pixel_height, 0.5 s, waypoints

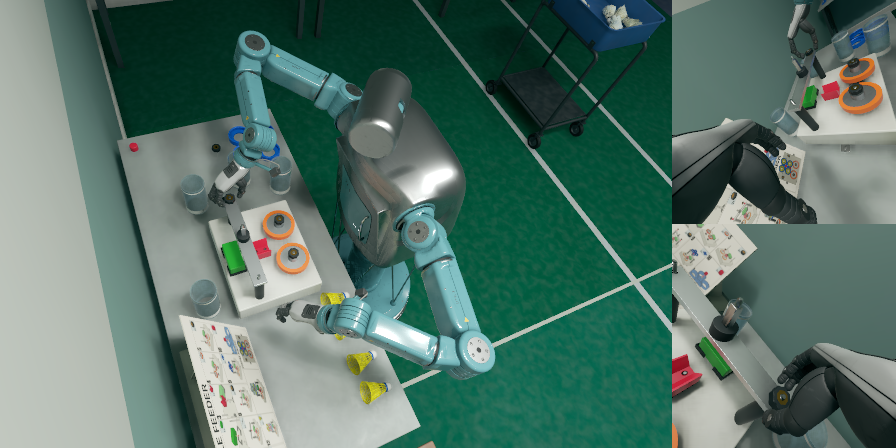R -157 1123 744, -1 100 1, -83 0 -55, 40, tips 15 19 124, 21 75 125, 4 74 125. L 67 1108 377, 0 100 0, 94 0 -35, 85, tips 15 3 125, 21 -97 126, 4 -96 125. Base. Camera 1330, 11 85 52, 99 -13 0

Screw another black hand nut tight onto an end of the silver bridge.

R228197207500490500493t500504500i500495500m500495500 L302322221500501500499t500500500i500500500m500500500 B500500500
